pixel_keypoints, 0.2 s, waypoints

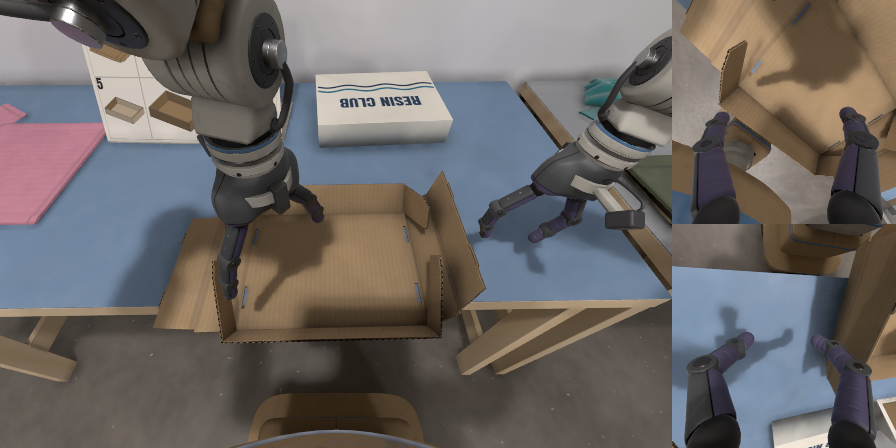R 263 13 435, -20 61 77, -98 -10 -17, 67, tips 0 -44 146, 0 39 147. L -75 31 369, 0 61 79, 66 -60 46, 126, tips 0 74 146, 0 -74 147. Base. Head 0 52. Camera 1235, 0 -61 -79

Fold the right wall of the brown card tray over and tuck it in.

R740423503699516505643506497t500498500i500506500 L415440480472487495394611473t500500500i500500500 B500500500 E503499
